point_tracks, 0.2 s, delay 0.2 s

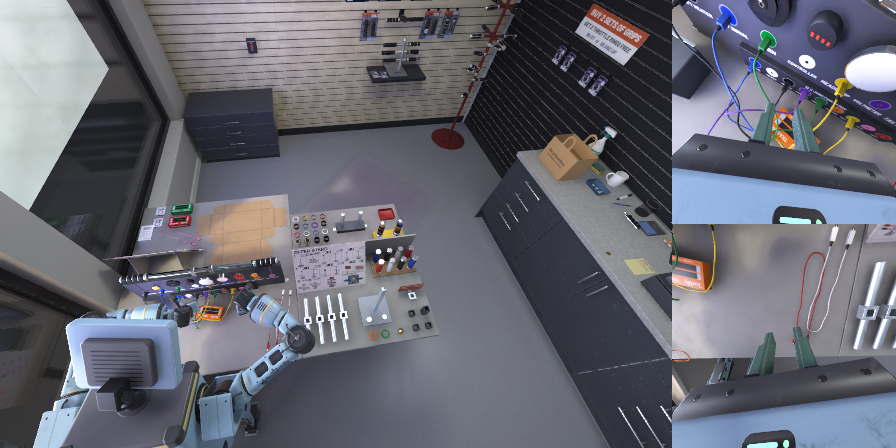R -405 429 1383, -7 51 86, 94 -26 23, 26. L -759 417 1461, -31 -2 95, 89 -36 29, 26. Base. Camera 1642, 3 -57 -82
0: (247.9, 303.7, 1.280)
1: (248.1, 311.7, 1.378)
2: (257.4, 308.6, 1.388)
10: (184.5, 310.4, 1.347)
11: (193.6, 301.2, 1.468)
12: (184.4, 305.1, 1.455)
base: (0.000, 0.000, 0.000)

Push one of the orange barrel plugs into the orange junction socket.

0: (247.9, 303.7, 1.280)
1: (248.1, 311.7, 1.377)
2: (257.4, 308.6, 1.388)
10: (168.1, 326.3, 1.314)
11: (172.4, 318.0, 1.428)
12: (164.1, 325.1, 1.407)
